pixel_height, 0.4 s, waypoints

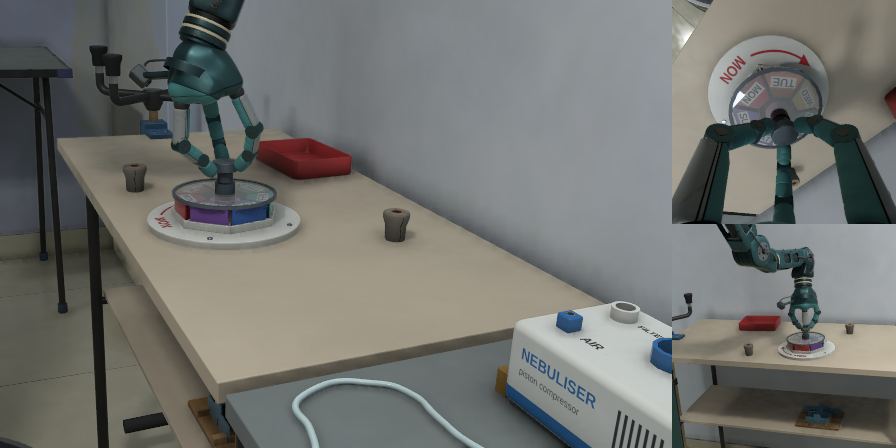R -135 250 1004, 19 97 17, 71 -26 65, 28, tips 0 -21 151, 19 11 152, -20 11 152. Base. Camera 338, 2 31 95, 100 -5 0

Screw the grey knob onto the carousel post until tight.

R224160088501605500485t500512495i482488490m517488491 B500500500
